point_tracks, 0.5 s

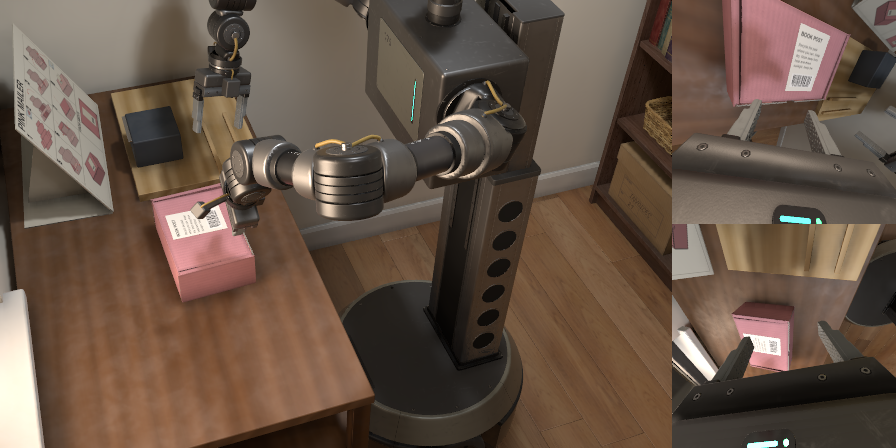R -252 -213 1850, -16 88 45, 79 -16 59, 90. L -202 -19 1697, -23 30 93, -27 -94 23, 61. Base. Camera 2096, 2 -73 -69
0: (222.9, 69.6, 1.797)
1: (194.3, 125.7, 1.818)
2: (239.3, 121.2, 1.883)
10: (239.8, 193.3, 1.586)
11: (227.4, 194.2, 1.707)
12: (237.2, 232.6, 1.688)
base: (0.000, 0.000, 0.000)

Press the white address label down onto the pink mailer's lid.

0: (222.7, 69.7, 1.797)
1: (194.1, 125.7, 1.818)
2: (239.1, 121.2, 1.883)
10: (265.1, 200.5, 1.501)
11: (245.7, 208.3, 1.624)
12: (258.9, 259.9, 1.577)
